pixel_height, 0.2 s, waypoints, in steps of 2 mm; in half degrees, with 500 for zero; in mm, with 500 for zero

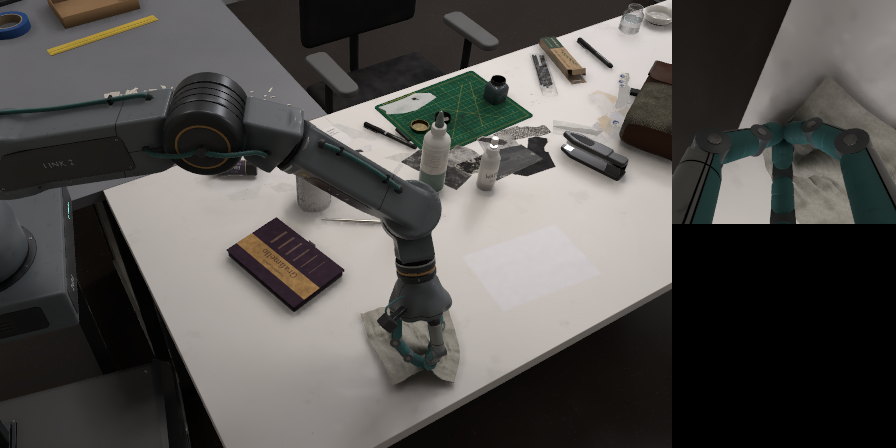R 145 899 579, 15 90 -41, -38 44 82, 1, tips 0 -9 144, 8 4 143, -8 3 143. Camera 1683, 0 71 70, 100 0 0

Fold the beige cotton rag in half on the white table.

R430348401491489496499t500507496i491495494m510496495
